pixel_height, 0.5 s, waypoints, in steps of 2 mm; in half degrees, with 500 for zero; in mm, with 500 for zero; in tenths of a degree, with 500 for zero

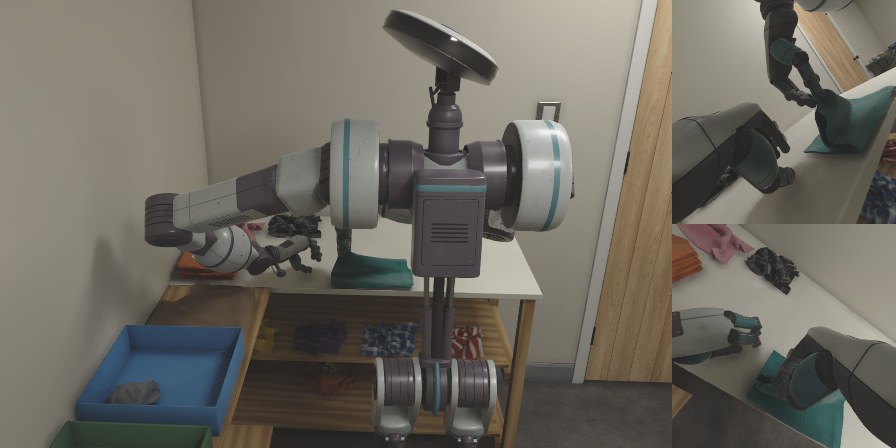R 21 907 1822, -2 95 -30, 4 30 95, 0, tips 23 48 152, 31 68 154, 7 66 153. L -84 973 1873, 44 77 46, -52 64 -57, 26, tips 21 -35 153, 30 -81 154, 6 -81 155. Base. Camera 1815, 0 41 91, 100 0 0

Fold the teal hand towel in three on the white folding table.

R344250463506500500500t502529488i498479491m500491496 L311262421500500500501t500500500i500500500m500501499 B500500500
